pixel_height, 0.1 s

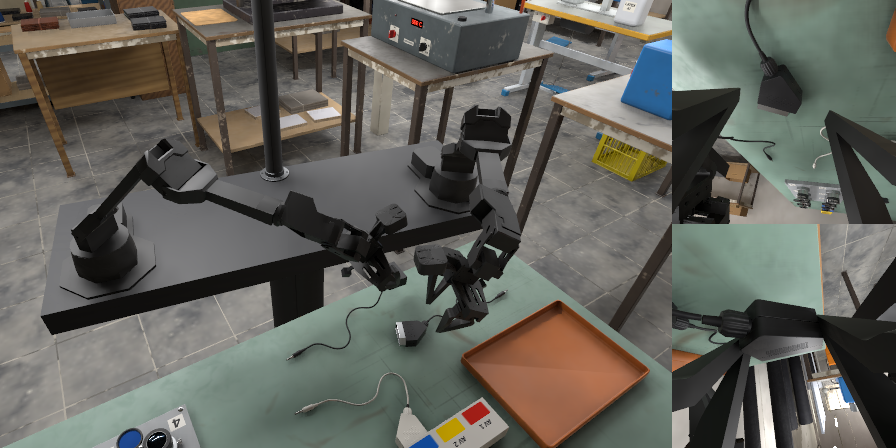R 126 655 665, 59 76 28, -43 1 90, 50. L 199 650 556, -40 92 -2, 11 3 -99, 66. Camera 718, 1 62 78, 100 -2 0

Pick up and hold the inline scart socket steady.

R383259076500499501490 L421315064498502500500
